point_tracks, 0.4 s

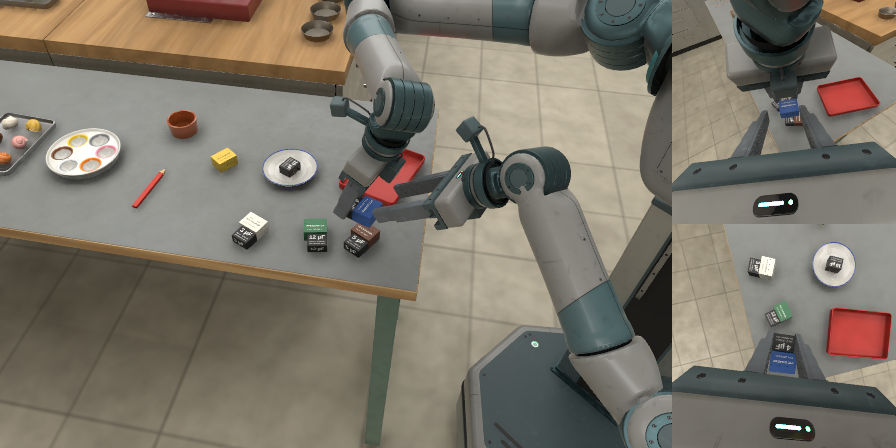R 22 -38 1012, -29 50 82, 54 -62 57, 37. L 93 -36 932, -64 11 76, 56 -62 55, 57. Camera 843, 0 -67 -74
0: (370.0, 162.2, 0.913)
1: (338.9, 211.5, 0.995)
2: (355.6, 192.4, 1.028)
10: (449.3, 190.5, 0.841)
11: (403.1, 187.8, 0.954)
12: (379.5, 215.6, 0.911)

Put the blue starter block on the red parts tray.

0: (366.6, 134.0, 0.998)
1: (339.5, 182.6, 1.078)
2: (348.3, 167.2, 1.107)
10: (460.8, 181.2, 0.817)
11: (412.2, 179.8, 0.930)
12: (388.4, 208.0, 0.887)
